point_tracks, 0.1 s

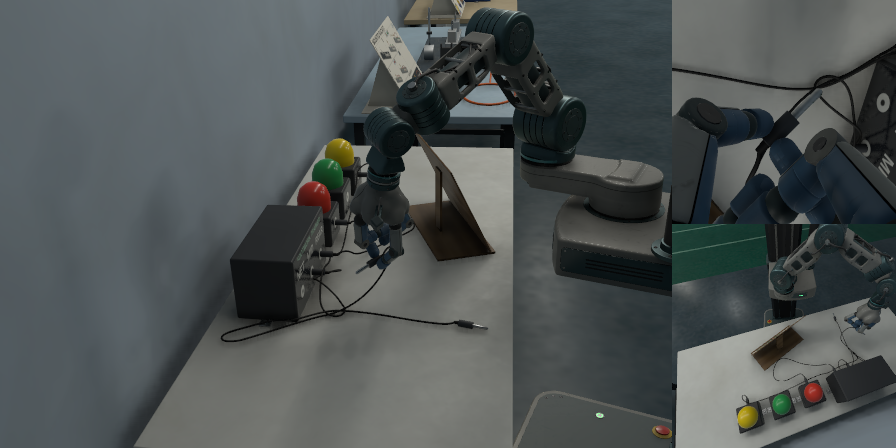R 73 58 1436, -7 83 55, -61 -48 64, 4, tips 0 -25 158, -24 0 99, 0 -1 147, -21 0 125. Base. Camera 833, -6 -90 -44
0: (379.4, 200.3, 1.369)
1: (376.9, 256.3, 1.428)
2: (368.9, 250.0, 1.443)
3: (0.000, -0.025, 0.158)
4: (-0.024, 0.000, 0.099)
5: (0.000, -0.001, 0.147)
6: (-0.021, 0.000, 0.125)
base: (0.000, 0.000, 0.000)

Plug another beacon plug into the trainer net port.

0: (375.0, 207.3, 1.393)
1: (365.8, 262.5, 1.449)
2: (361.7, 256.6, 1.464)
3: (0.000, -0.007, 0.149)
5: (0.000, -0.012, 0.139)
6: (-0.020, 0.000, 0.125)
